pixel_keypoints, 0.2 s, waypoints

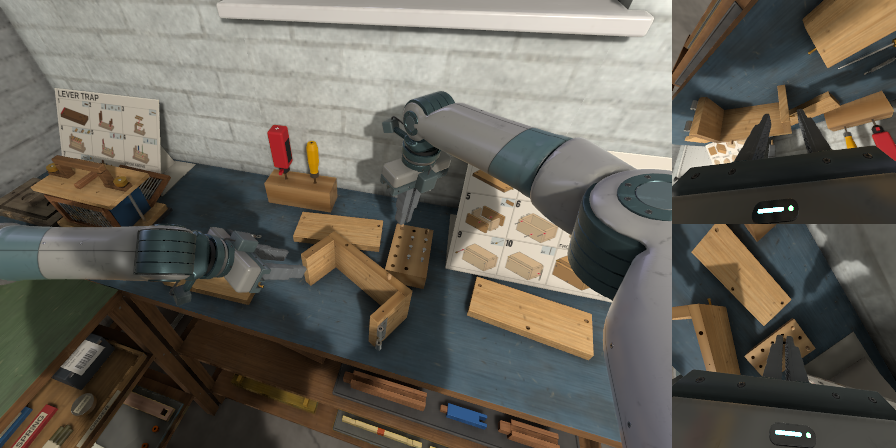R 153 -17 757, -1 62 78, 89 -36 29, 6. L -94 80 678, 55 15 82, -67 -50 54, 50. Base. Camera 636, -4 -71 -70

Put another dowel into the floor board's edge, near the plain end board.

R523442405515506417523501416 L409551501443543501464572501 B501501500
